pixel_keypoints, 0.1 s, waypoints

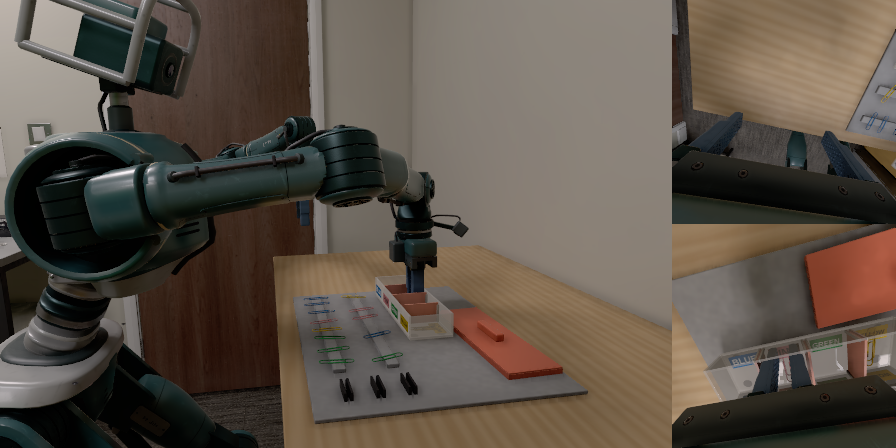R 150 142 851, 4 99 15, 15 15 -98, 15. L -81 -17 1094, 2 99 16, 16 16 -98, 110. Base. Camera 305, -2 -99 -16

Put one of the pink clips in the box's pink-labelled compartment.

R577516499 L464414500 B500500500
